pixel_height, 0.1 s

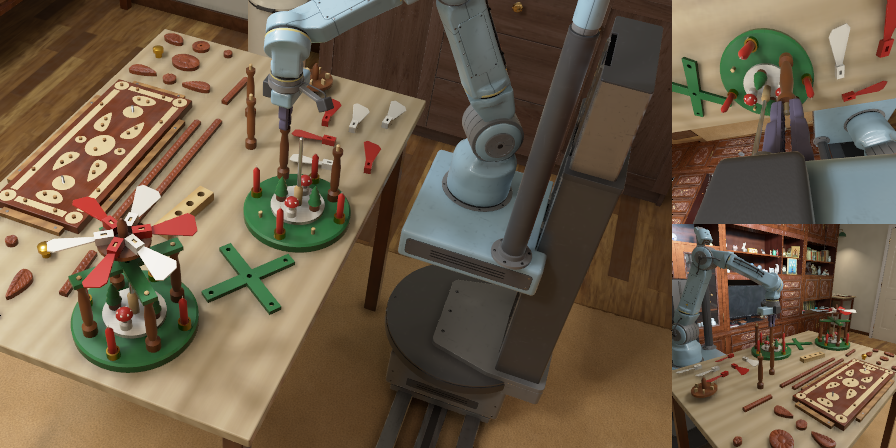R -29 978 1306, 0 100 0, 35 0 94, 6. Base. Camera 1163, 5 69 72, 100 -8 0

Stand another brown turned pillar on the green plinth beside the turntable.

R283123179500500500494 B500500500
